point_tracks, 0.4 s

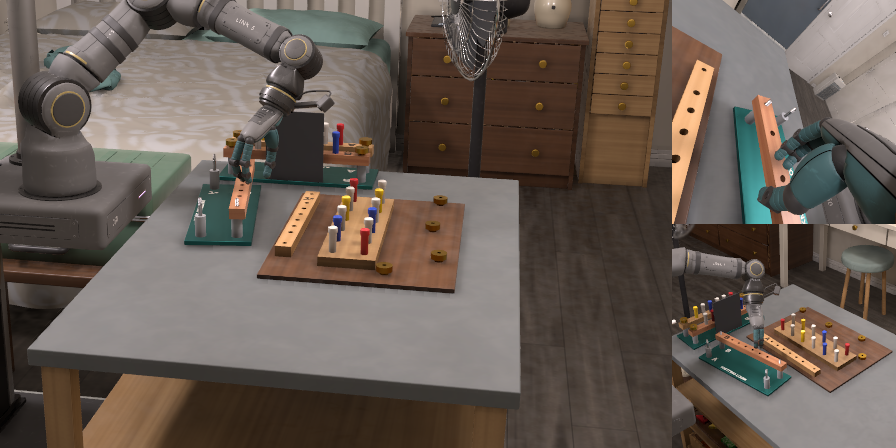R -136 -86 1918, -4 94 35, -72 21 -66, 32, tips 12 17 105, 18 62 106, 3 61 106. Base. Camera 662, 2 -94 -34
0: (257.1, 104.8, 1.876)
1: (267.4, 170.3, 1.935)
2: (244.0, 175.8, 1.900)
3: (0.012, 0.017, 0.105)
4: (0.018, 0.062, 0.106)
5: (0.003, 0.061, 0.106)
base: (0.000, 0.000, 0.000)

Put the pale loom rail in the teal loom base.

0: (264.1, 104.9, 1.869)
1: (270.0, 169.8, 1.932)
2: (255.1, 177.5, 1.887)
3: (0.013, 0.016, 0.105)
